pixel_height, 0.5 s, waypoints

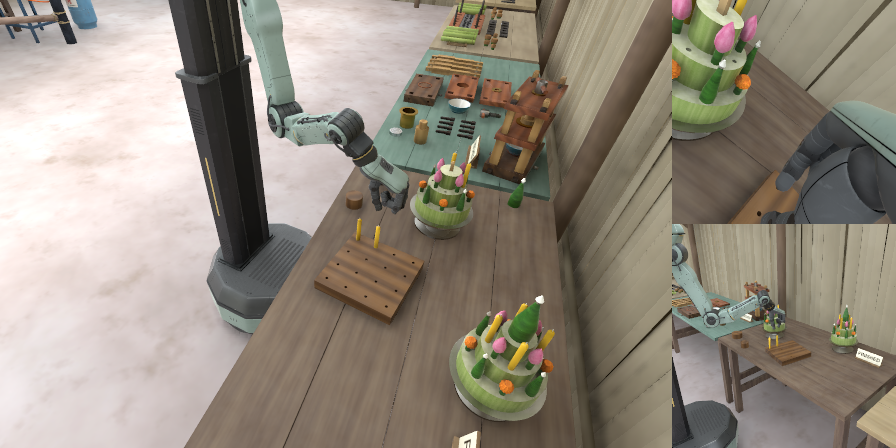R 158 669 835, 0 100 1, 96 0 -29, 12, tips 19 34 149, 21 78 150, 8 52 89, -13 48 80. Base. Camera 847, 2 66 75, 100 -2 0

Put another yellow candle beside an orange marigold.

R379216154499508500499t500500500i500500500m500500500r500500500 B500500500
